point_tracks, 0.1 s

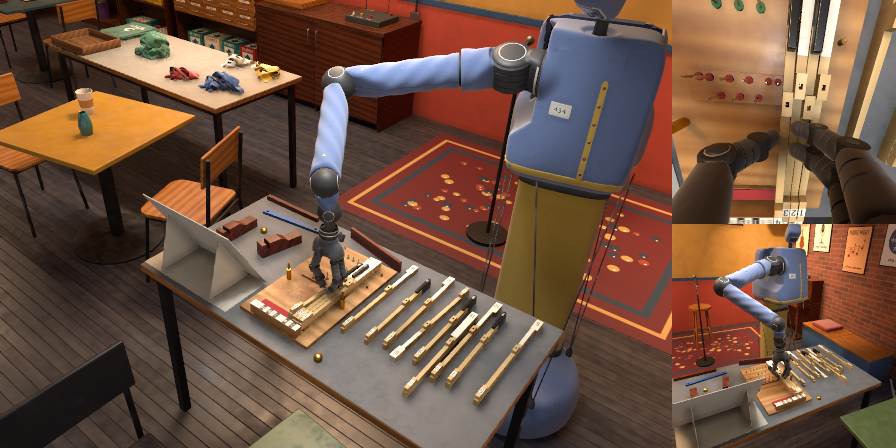R -31 195 1920, -4 89 46, 78 32 -53, 12, tips 0 -17 177, 15 18 178, -15 17 178. Base. Camera 1293, 2 -84 -55
0: (327.0, 251.1, 1.865)
1: (321.8, 281.1, 1.929)
2: (329.4, 284.8, 1.912)
3: (0.000, -0.017, 0.177)
4: (0.015, 0.018, 0.178)
5: (-0.015, 0.017, 0.178)
base: (0.000, 0.000, 0.000)

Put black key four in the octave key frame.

0: (327.0, 251.0, 1.865)
1: (321.0, 280.7, 1.931)
2: (330.2, 285.1, 1.910)
3: (0.000, -0.021, 0.177)
4: (0.015, 0.021, 0.178)
5: (-0.015, 0.021, 0.178)
